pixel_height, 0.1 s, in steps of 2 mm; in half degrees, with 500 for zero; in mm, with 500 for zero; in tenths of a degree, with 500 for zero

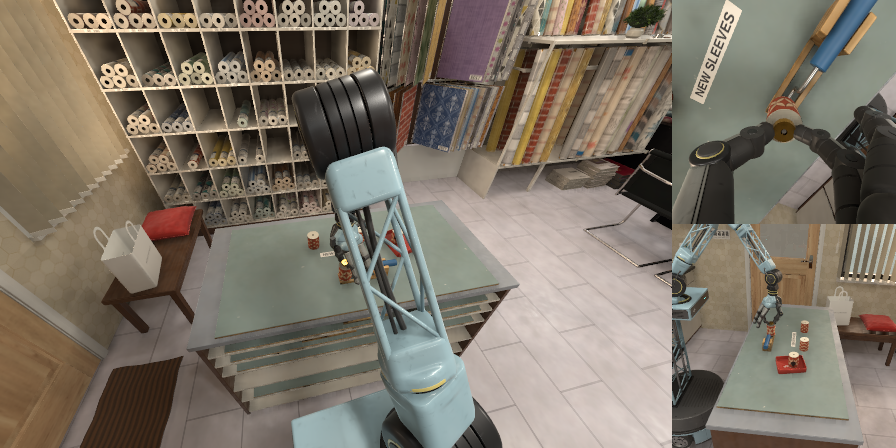R 36 731 647, 2 100 -3, 66 -4 -75, 22, tips 0 -23 175, 30 95 176, 0 22 177, -30 95 176. Base. Camera 1692, 0 64 76, 100 0 0

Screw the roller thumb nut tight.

R344260480500495500485t500515494i500500500m500476489 B500500500
